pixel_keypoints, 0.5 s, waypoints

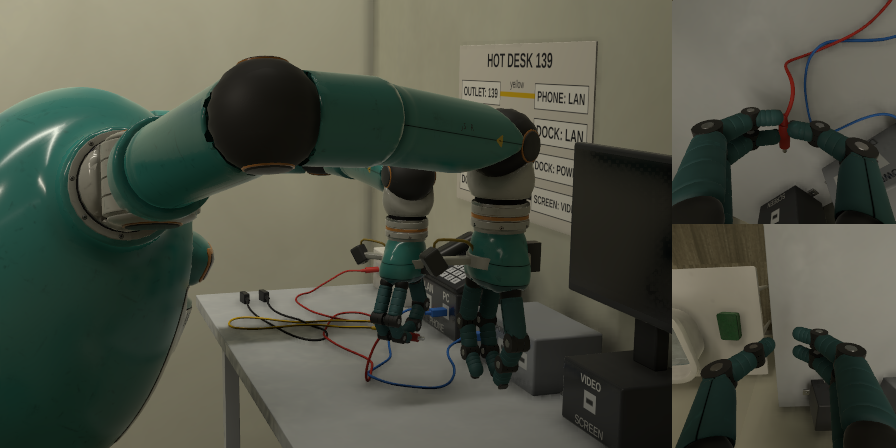R 165 150 1024, -1 99 17, -30 -16 94, 19, tips 0 -18 145, 12 17 147, -12 17 147. L 94 164 1379, -3 99 17, 53 -13 84, 4, tips 0 12 128, 12 -9 130, -12 -10 130. Base. Camera 471, 0 -99 -17

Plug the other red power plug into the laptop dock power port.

R660545500665721498646702502t500500500i500500500m500500500 L592553527588672525590677526t500490494i500509495m500509495
